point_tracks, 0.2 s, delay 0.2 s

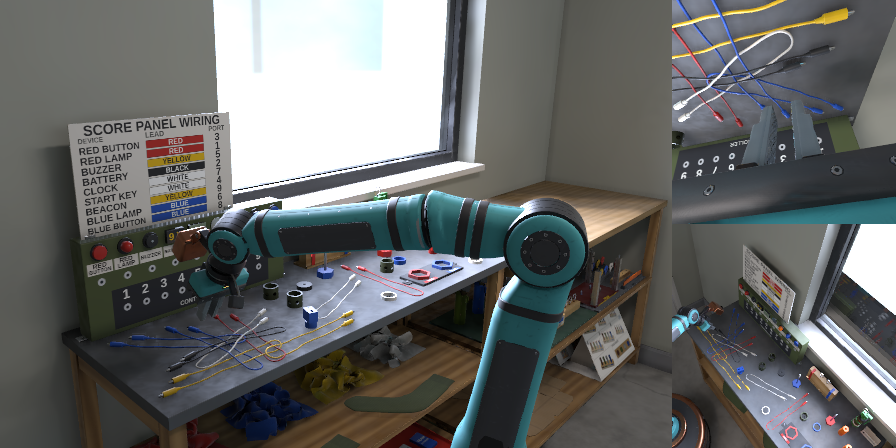R -270 185 1246, -36 72 59, -72 19 -67, 16. Camera 1508, 1 -96 -28
0: (220.2, 272.7, 1.175)
1: (213.6, 308.5, 1.258)
2: (198.7, 313.6, 1.234)

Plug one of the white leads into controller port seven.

0: (215.8, 314.7, 1.183)
1: (206.3, 344.7, 1.268)
2: (191.6, 350.4, 1.243)
